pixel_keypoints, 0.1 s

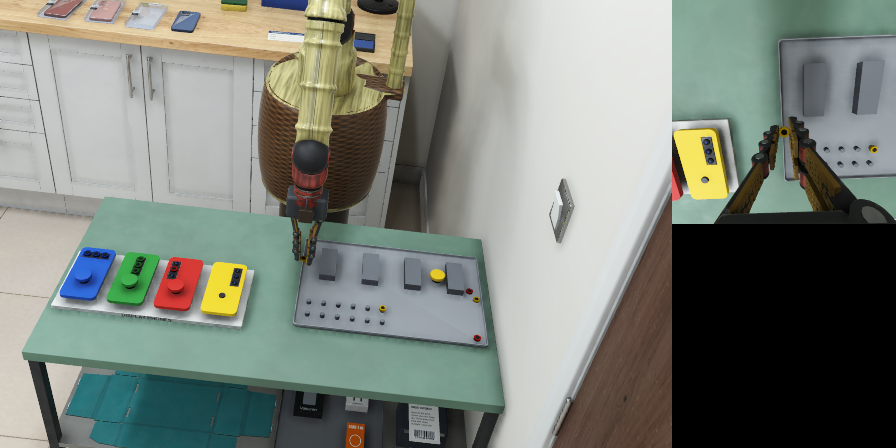R -76 69 1727, -8 78 62, 99 10 0, 15. Base. Camera 1220, 9 -78 -62

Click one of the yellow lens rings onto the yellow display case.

R446486491439545491447547491 B500500500
